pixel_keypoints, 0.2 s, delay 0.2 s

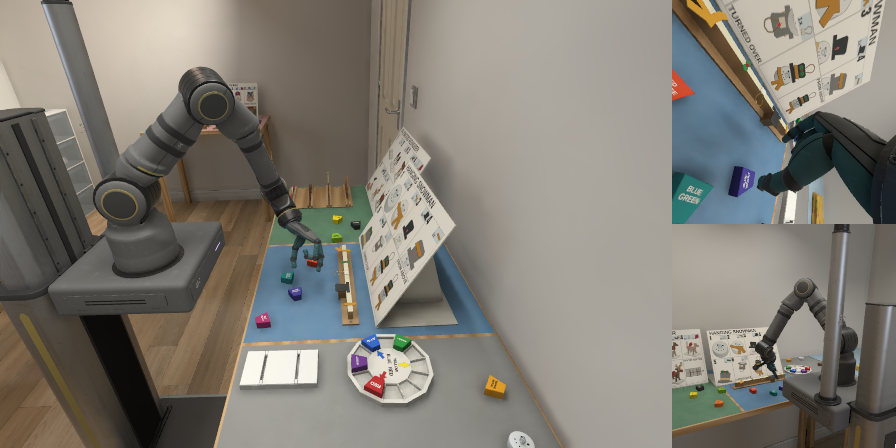R -76 108 928, -10 100 -1, 94 9 -32, 37, tips 13 5 105, 12 73 106, 5 37 62. Base. Camera 1386, -2 -88 -47

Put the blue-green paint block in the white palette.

R453484571441548559463549573t500500500i500500500m500500500 B500500500
